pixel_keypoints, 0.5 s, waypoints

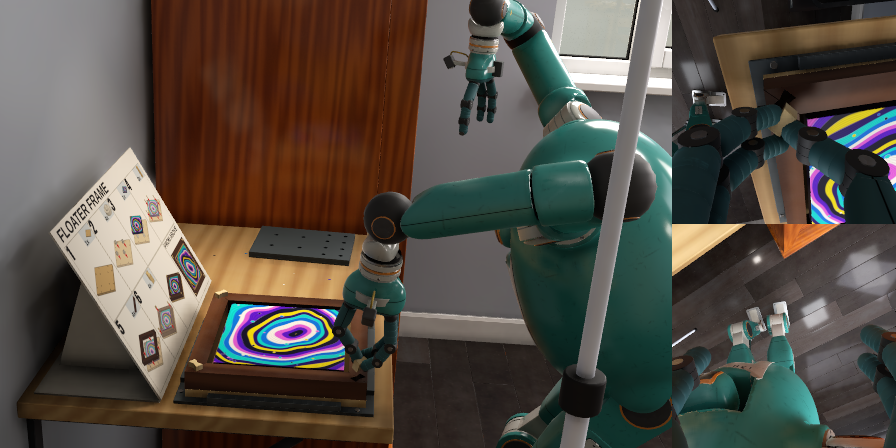R 293 -216 1838, -5 93 37, 49 -30 82, 113, tips 0 -65 145, 12 64 147, -12 65 146. L 38 196 1301, -15 87 46, -97 -23 12, 0, tips 0 6 144, 12 -9 147, -12 -3 145. Base. Camera 736, 5 -93 -36

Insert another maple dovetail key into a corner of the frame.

R643262500626355501647337499t500500500i500499500m500500500 L538599499518697499531702499t500491495i500514494m500503499 B500500500
